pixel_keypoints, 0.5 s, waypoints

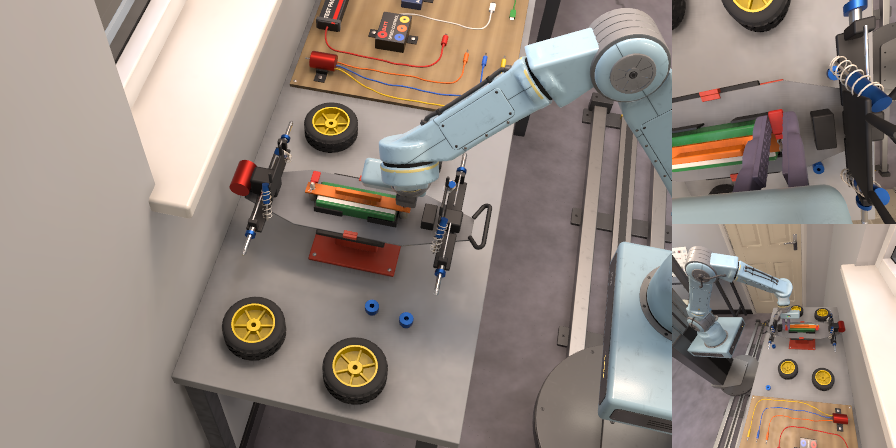R 128 -57 1406, 11 20 97, 97 19 -15, 13. Base. Camera 1301, -2 -55 -83

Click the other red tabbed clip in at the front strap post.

R571429495568455495578458496 B500500500
